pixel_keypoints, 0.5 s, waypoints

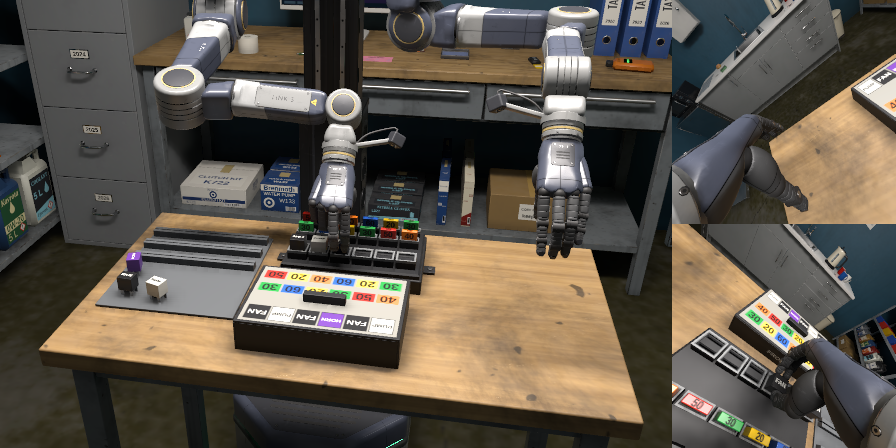R 9 29 1253, -2 89 45, -15 44 -88, 24, tips 16 25 124, 24 64 125, 7 63 126, -10 43 56, -22 42 51. L 317 9 1058, -1 88 47, 17 -46 87, 96, tips 15 12 123, 21 -106 124, 4 -106 125, -13 -107 122, -28 -104 102. Base. Camera 1566, 0 -89 -46

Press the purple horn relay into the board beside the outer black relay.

R461407489470488497453512481t500489501i499514500m499515500r500496508l501496506 L716399501700481500707534500 B500500500
